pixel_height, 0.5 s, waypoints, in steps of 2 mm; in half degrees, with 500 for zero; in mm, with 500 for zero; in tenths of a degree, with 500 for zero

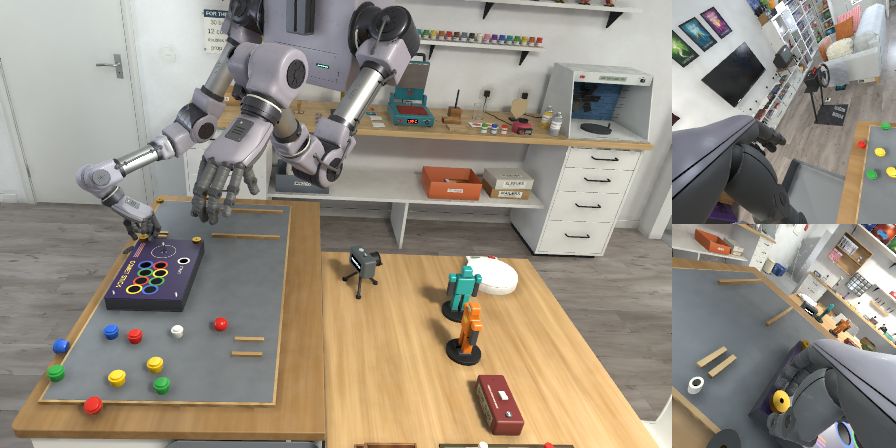R -522 772 1248, 0 100 0, 99 0 16, 30, tips 15 24 124, 22 69 125, 5 69 125, -11 40 66, -27 38 59. L -150 361 712, 0 100 0, 58 0 81, 96, tips 15 12 123, 26 -105 124, 5 -106 125, -16 -106 122, -40 -102 103. Base. Camera 1723, 3 48 87, 100 -7 0

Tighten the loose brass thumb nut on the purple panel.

R142235476500501500490t500504500i500494500m500495500r500500499l500500500 L227198681 B500500500
